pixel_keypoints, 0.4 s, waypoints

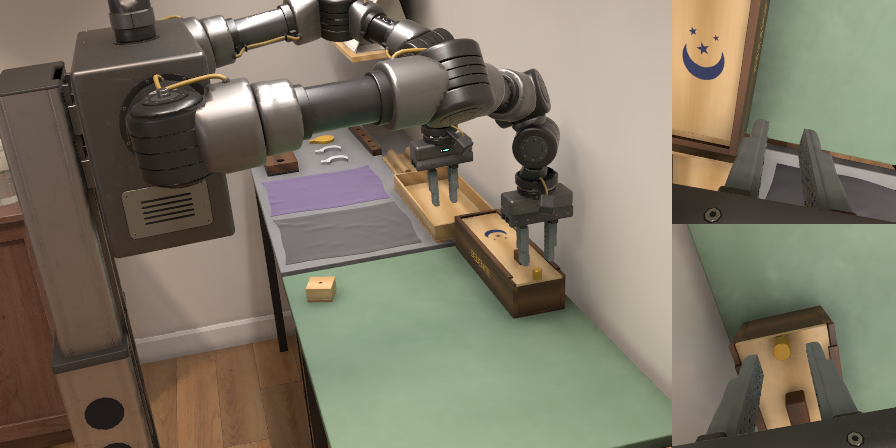R 349 55 1367, 10 91 40, -98 17 -14, 36. L 212 -52 1541, 12 90 42, -97 19 -12, 25. Base. Camera 749, -10 -91 -40

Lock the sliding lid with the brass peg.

R686441441702537444670546443 L602373500 B500500500
